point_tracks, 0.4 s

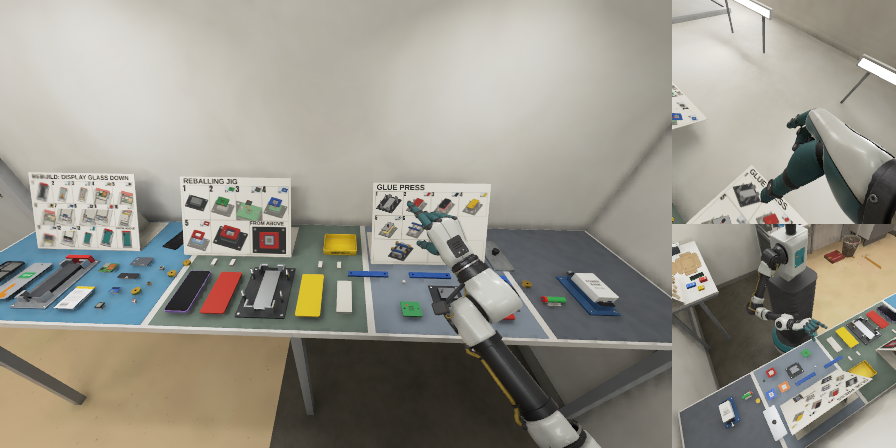R 199 2 594, -31 -32 89, -35 -84 -42, 72, tips 15 -12 123, 15 105 124, 6 44 75, -10 40 66, -22 39 60. Base. Camera 657, 0 -80 -60
0: (450.3, 243.0, 0.487)
1: (418.4, 238.7, 0.614)
2: (410.8, 208.0, 0.575)
3: (0.015, -0.012, 0.123)
4: (0.015, 0.105, 0.124)
5: (0.006, 0.044, 0.075)
6: (-0.010, 0.040, 0.066)
7: (-0.022, 0.039, 0.060)
base: (0.000, 0.000, 0.000)

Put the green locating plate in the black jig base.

0: (451.5, 250.5, 0.539)
1: (407.9, 262.2, 0.639)
2: (408.5, 228.1, 0.637)
4: (0.015, 0.106, 0.124)
